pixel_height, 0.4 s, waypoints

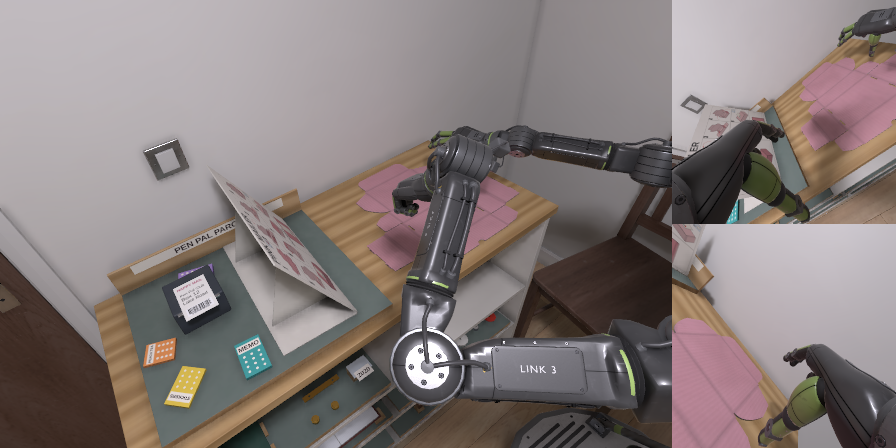R 259 675 1037, -37 81 46, -71 -56 43, 96, tips 15 -12 123, 23 106 124, 6 106 125, -10 40 66, -21 39 60. L 110 535 601, 0 100 0, 52 0 -86, 96, tips 15 12 123, 23 -106 124, 6 -106 125, -10 -40 66, -21 -39 60. Base. Camera 785, -8 66 75, 99 12 0

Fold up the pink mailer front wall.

R468160074463526473500t500500500i500500500m500500500r500500500l500500500 L422219251500500500500t500500500i500500500m500500500r500500500l500500500 B500500500
